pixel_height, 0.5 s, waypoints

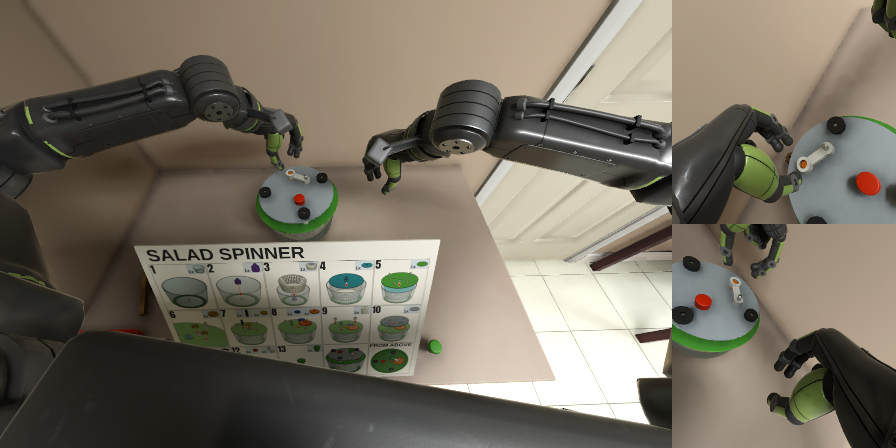R 89 366 349, 0 100 0, -44 0 90, 27, tips 15 26 124, 24 68 125, 6 68 125, -10 41 66, -22 39 60. L -110 376 430, 0 100 1, -49 1 -87, 33, tips 15 -22 124, 24 -71 125, 6 -71 125, -10 -40 66, -22 -39 60. Base. Head 9 56. Camera 561, 0 83 56, 100 0 0

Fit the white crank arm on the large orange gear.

R379180195500500500501t500500500i500501500m500501500r500500500l500500499 L289171142500497500500t500500500i500499500m500500500r500500500l500500500 B500500500
